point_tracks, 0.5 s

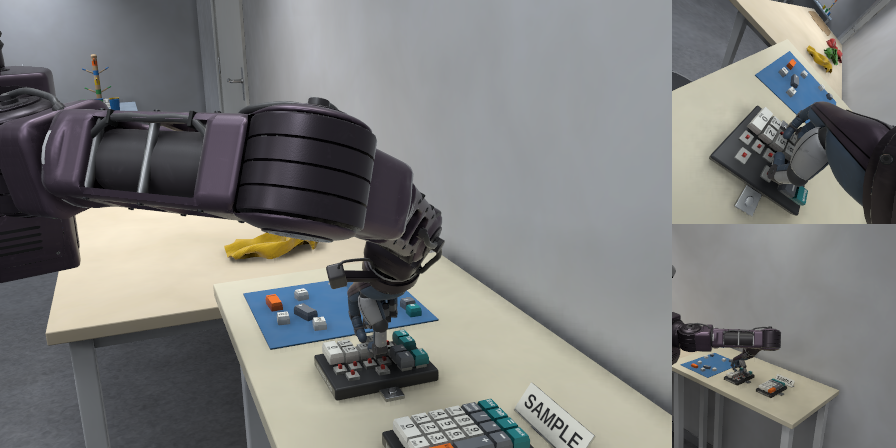R 41 153 859, 6 97 24, -31 -21 93, 13, tips 14 21 91, 15 55 92, 6 37 53, -8 35 48, -18 34 43. Base. Camera 428, -4 -96 -29
0: (363.3, 253.8, 0.830)
1: (372.7, 352.0, 0.844)
2: (363.3, 341.9, 0.874)
3: (0.014, 0.021, 0.091)
4: (0.015, 0.055, 0.092)
5: (0.006, 0.037, 0.053)
6: (-0.008, 0.035, 0.048)
7: (-0.018, 0.034, 0.043)
base: (0.000, 0.000, 0.000)

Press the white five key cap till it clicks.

0: (367.5, 265.4, 0.827)
1: (377.4, 364.5, 0.837)
2: (368.2, 355.2, 0.867)
3: (0.014, 0.022, 0.091)
4: (0.014, 0.057, 0.092)
5: (0.006, 0.036, 0.061)
6: (-0.008, 0.033, 0.055)
7: (-0.018, 0.033, 0.049)
